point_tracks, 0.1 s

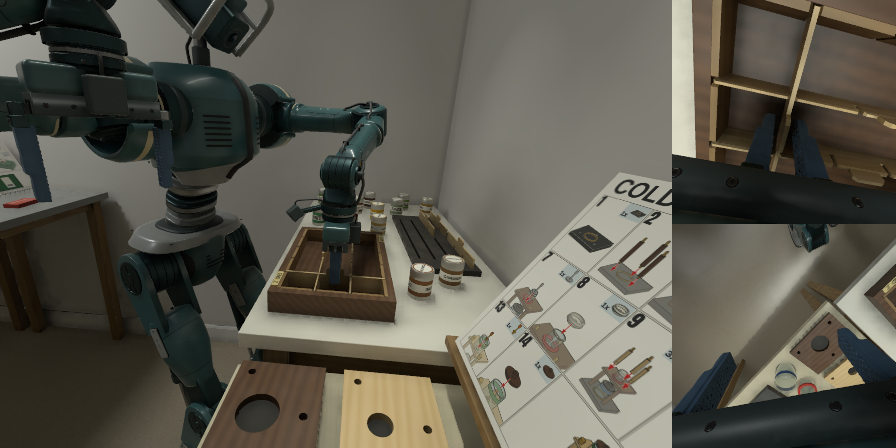R -264 -48 366, -6 95 32, 65 -21 73, 110. L -2 104 640, -5 95 31, 7 -31 95, 20. Base. Camera 347, 5 -95 -32
0: (90.4, 68.9, 0.327)
1: (34.7, 189.0, 0.318)
2: (167.7, 176.6, 0.413)
10: (337.2, 218.0, 0.603)
11: (334.9, 269.3, 0.660)
12: (333.4, 278.5, 0.621)
base: (0.000, 0.000, 0.000)

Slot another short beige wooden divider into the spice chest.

0: (90.3, 68.9, 0.327)
1: (34.7, 189.0, 0.318)
2: (167.7, 176.6, 0.413)
10: (339.0, 207.0, 0.596)
11: (336.6, 259.4, 0.655)
12: (334.9, 268.7, 0.613)
